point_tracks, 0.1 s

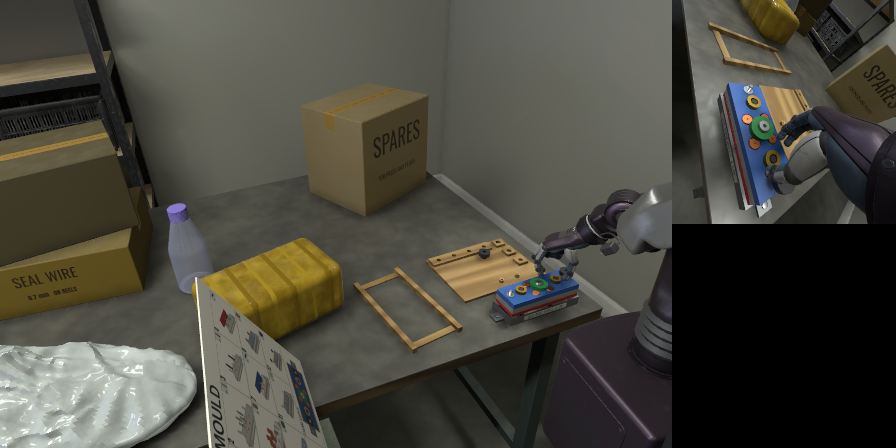R 475 106 1043, 7 85 52, -85 -22 48, 35, tips 13 15 105, 20 63 105, 5 63 105, -9 34 55, -18 33 50. Base. Camera 741, -7 -85 -52
0: (562.3, 225.0, 0.980)
1: (566.2, 275.1, 1.029)
2: (539.2, 268.2, 1.056)
3: (0.013, 0.015, 0.105)
4: (0.020, 0.063, 0.105)
5: (0.005, 0.063, 0.105)
6: (-0.009, 0.034, 0.055)
7: (-0.018, 0.033, 0.050)
base: (0.000, 0.000, 0.000)

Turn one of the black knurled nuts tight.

0: (553.1, 219.3, 1.002)
1: (557.1, 268.8, 1.051)
2: (531.3, 261.9, 1.078)
7: (-0.017, 0.033, 0.049)
